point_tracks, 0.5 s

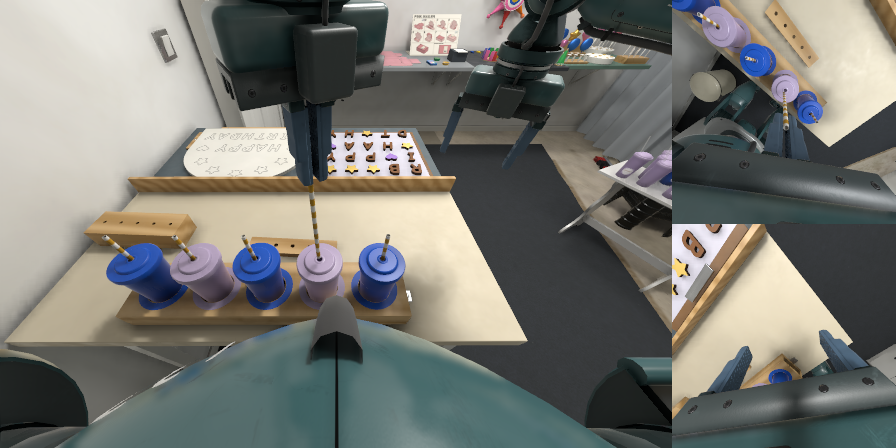R 249 -128 399, -1 66 75, 86 38 -33, 94. L -25 -56 228, -1 67 74, 87 -36 35, 6. Base. Head 0 48. Camera 1296, 0 -67 -74
0: (516.2, 72.8, 0.309)
1: (442.1, 142.8, 0.418)
2: (510.9, 160.5, 0.380)
10: (298.0, 2.1, 0.139)
11: (322.0, 164.3, 0.232)
12: (299.1, 171.4, 0.223)
base: (0.000, 0.000, 0.000)
head: (0.002, 0.839)

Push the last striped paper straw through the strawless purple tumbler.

0: (516.1, 72.7, 0.309)
1: (442.1, 142.7, 0.418)
2: (510.8, 160.4, 0.380)
10: (314.1, 102.3, 0.183)
11: (327.8, 204.5, 0.277)
12: (307.5, 212.0, 0.267)
head: (0.004, 0.838)
